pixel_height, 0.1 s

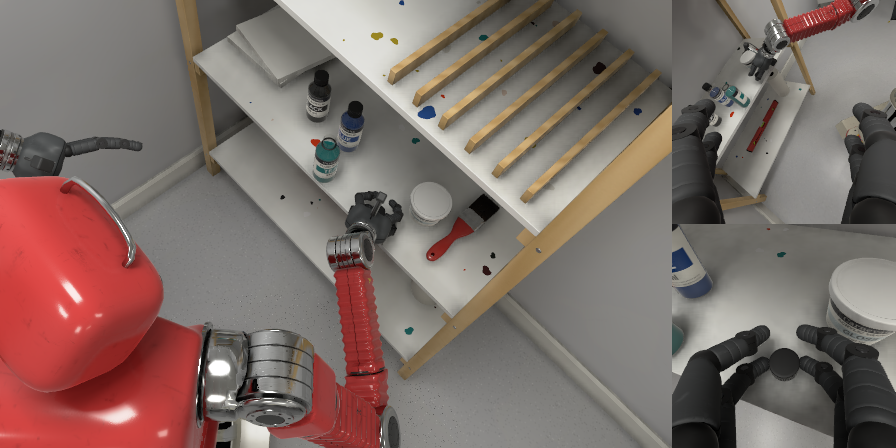R 219 1116 588, 37 57 73, 89 0 -45, 25, tips 18 -21 147, 18 20 146, -18 23 148, -18 -23 148. L -272 850 459, 84 55 -2, -29 42 -86, 126, tips 18 74 147, 18 -74 147, -18 -74 147, -18 74 147. Camera 1145, 10 90 43, 99 -11 0

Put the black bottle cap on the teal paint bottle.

R379202044500500500501t500501500i500501500m500497499r500504498 L115186295
